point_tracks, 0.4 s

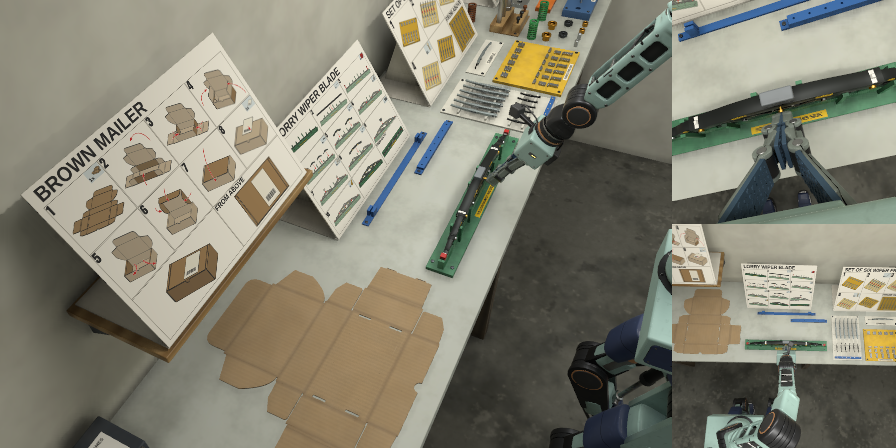R 372 -108 1421, -40 44 81, 45 -67 59, 0. Base. Camera 1926, -7 -68 -73
0: (527.6, 149.1, 1.324)
1: (492.9, 179.4, 1.415)
2: (495.5, 174.1, 1.427)
base: (0.000, 0.000, 0.000)

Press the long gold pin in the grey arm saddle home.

0: (522.4, 147.9, 1.328)
1: (487.9, 178.1, 1.419)
2: (490.5, 172.7, 1.431)
